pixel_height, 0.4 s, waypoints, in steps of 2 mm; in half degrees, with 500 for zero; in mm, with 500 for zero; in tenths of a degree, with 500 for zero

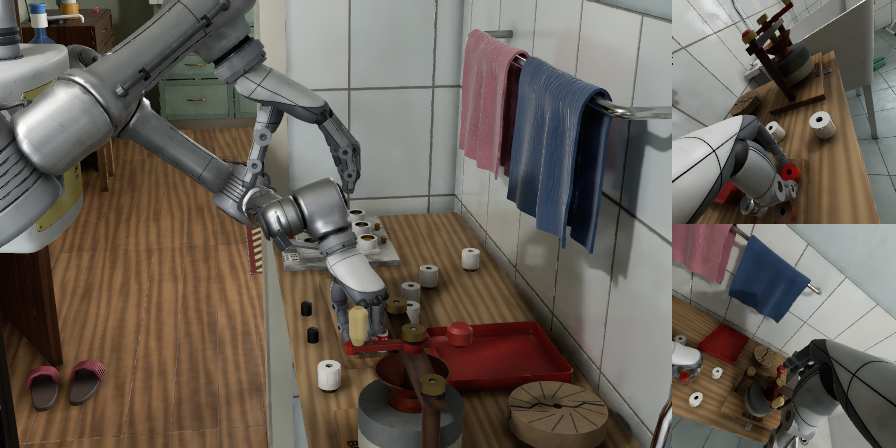R -47 324 1034, 0 100 0, 100 0 -4, 104, tips 9 -10 133, 25 112 135, 7 113 135, -11 113 131. L 32 675 1263, 0 100 0, -64 0 77, 11, tips 15 -30 134, 17 -67 135, 7 -47 78, -11 -44 69. Base. Camera 1492, 0 35 94, 100 0 0

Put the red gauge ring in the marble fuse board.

R298177584 L355326421500499500489t501488497i501511497m500500496r500499495 B500500500
